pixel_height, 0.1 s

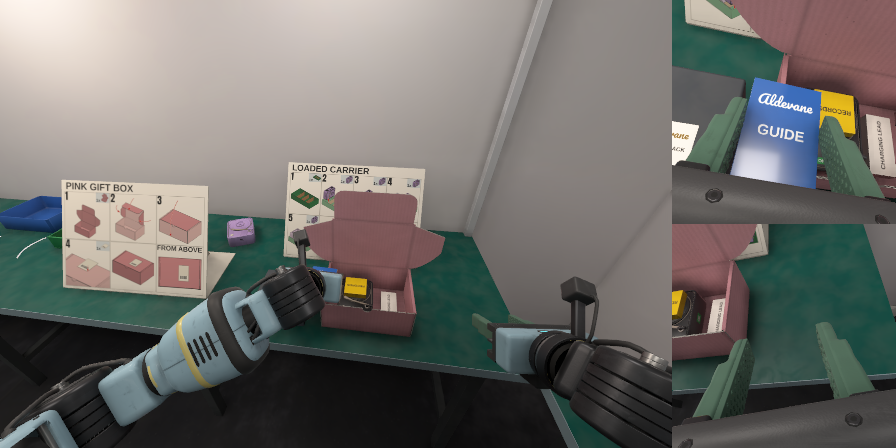R 267 381 281, 2 57 82, 100 1 -3, 50. L -33 422 428, 13 60 79, 99 1 -17, 57. Base. Camera 568, 0 55 83, 100 0 0

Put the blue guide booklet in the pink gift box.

R496321187500500500500 L340271133499497500496 B500500500
